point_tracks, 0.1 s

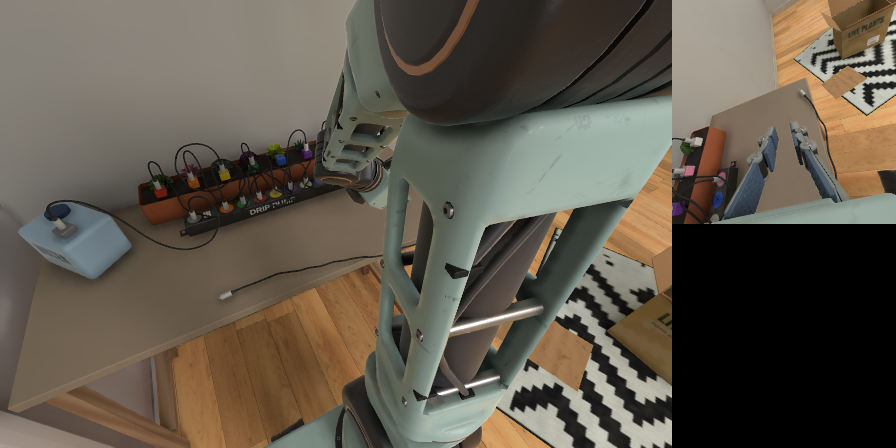R 140 -68 671, 49 9 87, 52 76 -38, 24. Base. Camera 1348, 0 -70 -71
0: (378.0, 181.1, 0.567)
1: (391.8, 185.5, 0.679)
2: (403.7, 199.9, 0.663)
base: (0.000, 0.000, 0.000)

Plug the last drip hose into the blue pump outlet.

0: (400.1, 188.0, 0.589)
1: (410.1, 188.6, 0.701)
2: (424.1, 200.8, 0.684)
